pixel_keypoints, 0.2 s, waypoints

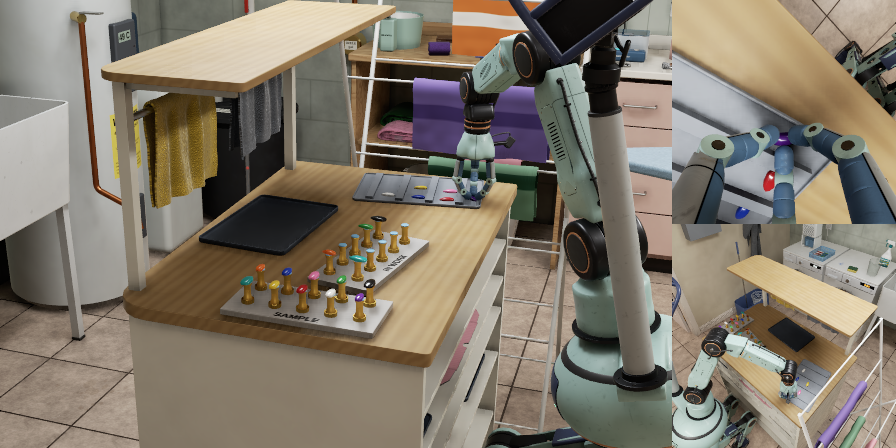R 322 -73 2229, 0 94 35, -15 35 -92, 11, tips 0 -14 147, 12 6 146, -12 7 146. Base. Camera 1600, 0 -93 -36

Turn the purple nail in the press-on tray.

R639379499638449500634456499t500500500i501500500m499500501
